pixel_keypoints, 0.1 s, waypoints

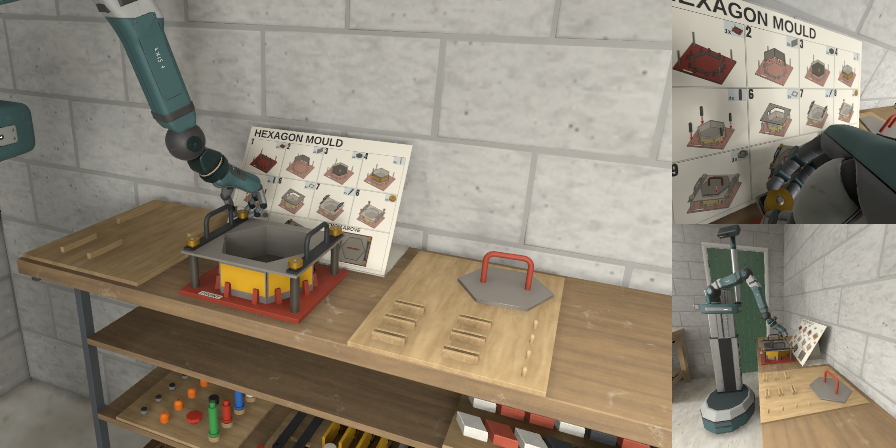R -210 -30 1306, -12 72 68, 97 -6 24, 16, tips 11 30 123, 24 58 124, 3 64 125. Base. Camera 553, 3 -94 -35

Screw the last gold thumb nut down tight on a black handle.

R407409510396482495416476502t499494500i499505500m500506500 B500500500
